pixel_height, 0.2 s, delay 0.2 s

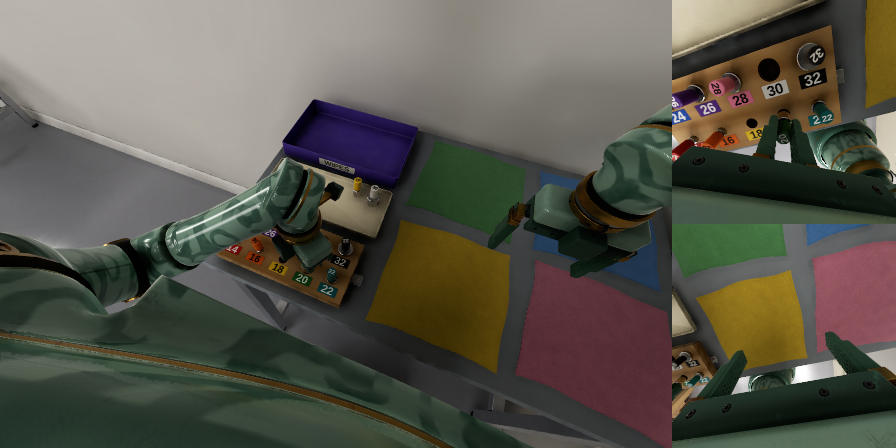R 305 396 185, 0 100 0, 92 0 -40, 110. L -57 506 225, -1 100 0, 60 0 -80, 18. Base. Camera 578, 0 86 52, 100 0 0

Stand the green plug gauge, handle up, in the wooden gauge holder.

R535253182 L306259071500500500497 B500500500
